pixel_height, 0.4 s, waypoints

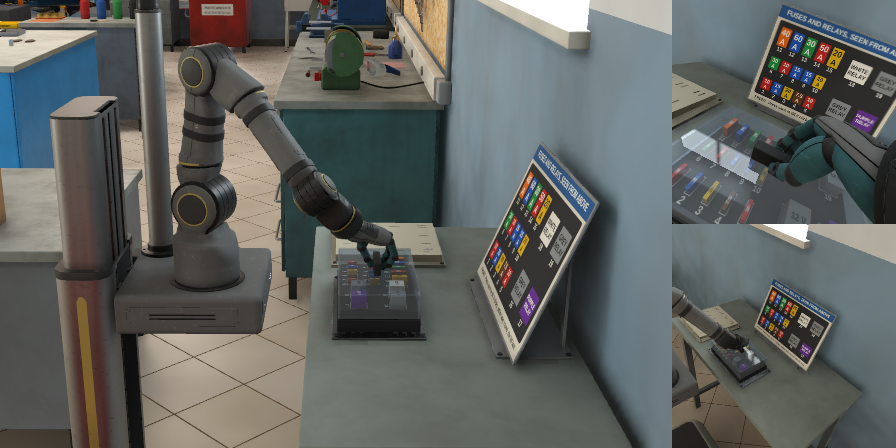R 82 611 1623, 6 90 43, 100 -3 -6, 8, tips 12 29 104, 20 49 105, 5 50 105. Base. Camera 681, 0 31 95, 100 -1 0

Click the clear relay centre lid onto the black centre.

R375267058500500500492t506536479i496480490m499482490
